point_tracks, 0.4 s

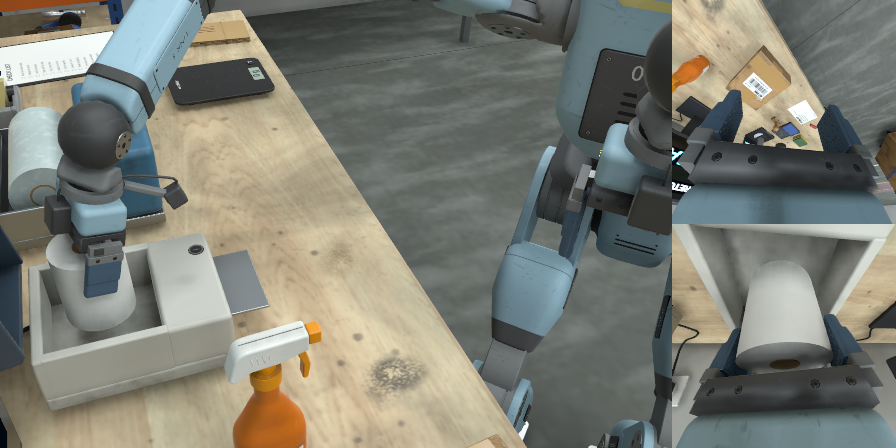R -307 47 857, -23 84 49, 57 52 -63, 88. L 253 24 592, -2 78 63, 91 28 -32, 94. Camera 737, 2 -78 -63
0: (91.2, 176.2, 0.798)
1: (71.3, 237.9, 0.891)
2: (101.5, 286.8, 0.823)
10: (678.3, 129.1, 0.517)
11: (704.4, 270.8, 0.574)
12: (564.7, 232.0, 0.611)

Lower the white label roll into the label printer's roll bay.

0: (98.8, 202.8, 0.822)
1: (80.8, 263.8, 0.910)
2: (106.1, 305.3, 0.852)
10: (679.1, 128.8, 0.517)
11: (705.0, 270.5, 0.574)
12: (565.3, 231.8, 0.611)
